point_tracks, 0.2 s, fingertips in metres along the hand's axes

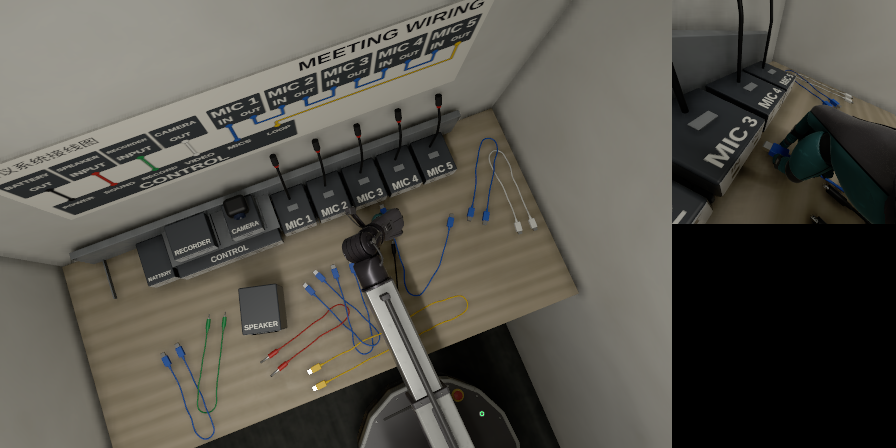R 137 -27 1400, -10 -15 98, 93 -37 3, 0, tips 16 41 122, 15 67 123, 6 35 79, -8 28 70, -16 29 62. Base. Camera 1404, 0 -18 -98
0: (390.8, 219.7, 1.282)
1: (379.0, 215.0, 1.399)
2: (385.3, 212.5, 1.400)
3 thumb: (0.016, 0.041, 0.122)
4 index: (0.015, 0.067, 0.123)
5 middle: (0.006, 0.035, 0.079)
6 ring: (-0.008, 0.028, 0.070)
7 little: (-0.016, 0.029, 0.062)
base: (0.000, 0.000, 0.000)

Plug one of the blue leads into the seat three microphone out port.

0: (389.5, 217.6, 1.283)
1: (378.2, 213.5, 1.401)
2: (384.6, 211.0, 1.402)
3 thumb: (0.020, 0.071, 0.105)
4 index: (0.021, 0.035, 0.112)
5 middle: (0.006, 0.034, 0.079)
6 ring: (-0.008, 0.028, 0.067)
7 little: (-0.015, 0.030, 0.064)
